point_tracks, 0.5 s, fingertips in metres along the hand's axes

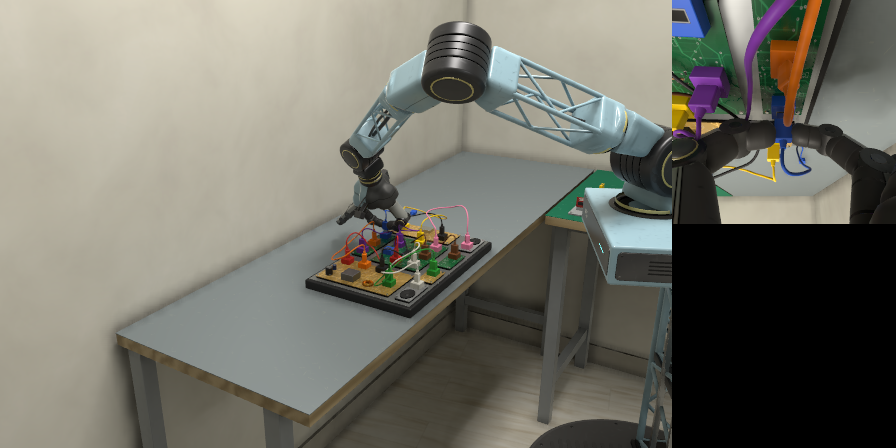R 135 6 1861, 26 68 69, -83 -21 52, 10, tips 0 -19 157, 30 126 156, 0 15 159, -30 123 159. Base. Camera 739, -3 -93 -36
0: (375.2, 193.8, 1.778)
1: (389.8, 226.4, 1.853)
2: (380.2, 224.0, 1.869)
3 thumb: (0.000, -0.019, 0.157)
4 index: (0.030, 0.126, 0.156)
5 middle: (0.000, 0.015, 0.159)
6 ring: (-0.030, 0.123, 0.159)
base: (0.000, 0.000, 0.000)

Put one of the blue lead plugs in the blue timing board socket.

0: (375.4, 199.9, 1.786)
1: (388.3, 231.7, 1.864)
2: (381.9, 230.0, 1.874)
3 thumb: (0.000, 0.003, 0.143)
5 middle: (0.000, -0.019, 0.134)
6 ring: (-0.030, 0.125, 0.157)
